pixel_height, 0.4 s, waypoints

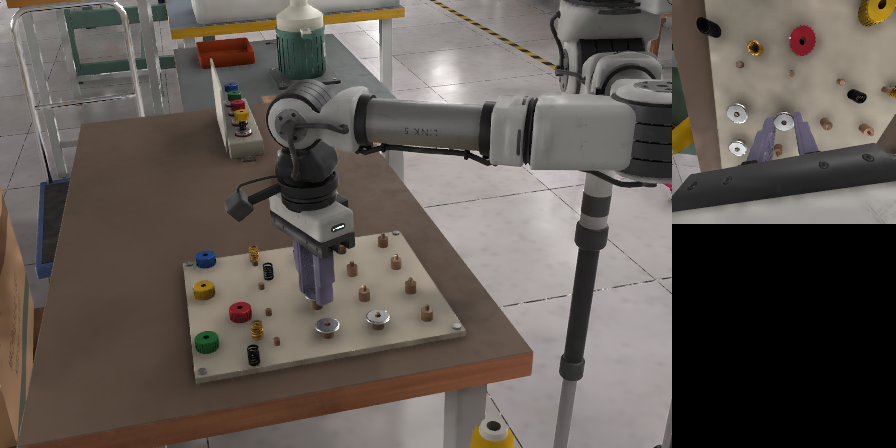R -47 499 798, 1 100 0, -58 0 81, 26. Base. Camera 527, -2 46 89, 100 4 0

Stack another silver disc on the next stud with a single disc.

R313249078500500500494 B500500500
